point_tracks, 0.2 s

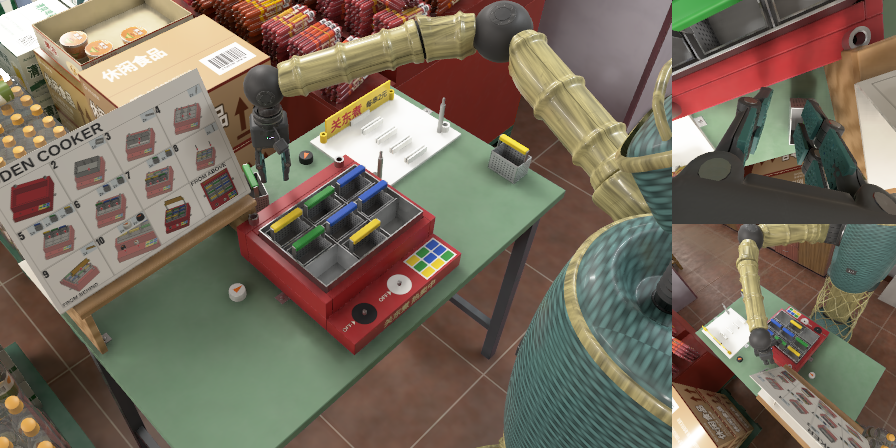R -142 -126 1552, 1 67 74, -99 11 -8, 37. Base. Camera 1233, 0 -66 -75
0: (268.4, 127.4, 1.463)
1: (285.3, 166.7, 1.555)
2: (260.4, 169.1, 1.550)
base: (0.000, 0.000, 0.000)

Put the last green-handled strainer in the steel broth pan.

0: (250.5, 123.0, 1.498)
1: (267.1, 159.7, 1.595)
2: (243.4, 165.3, 1.582)
